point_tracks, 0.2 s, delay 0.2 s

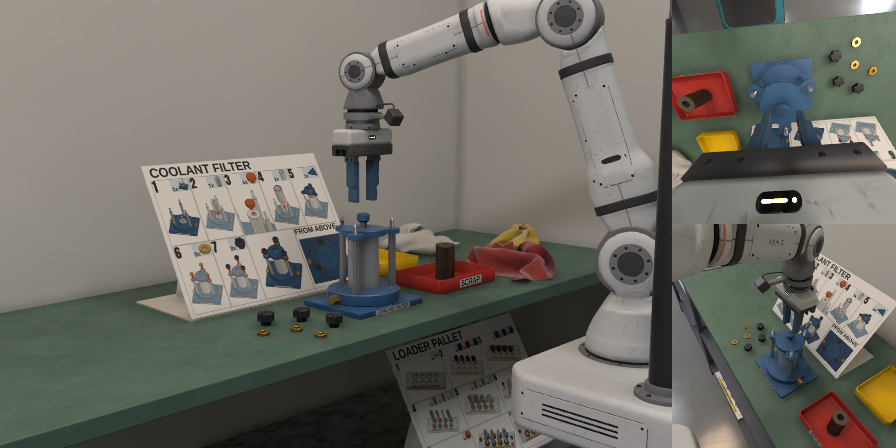R 49 -54 1562, 1 99 15, -73 11 -67, 35. Camera 401, -1 -99 -16
0: (361.7, 128.5, 1.544)
1: (372.3, 192.6, 1.581)
2: (351.0, 195.1, 1.543)

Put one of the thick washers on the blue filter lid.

0: (337.7, 125.0, 1.480)
1: (347.4, 191.7, 1.520)
2: (328.7, 194.7, 1.476)
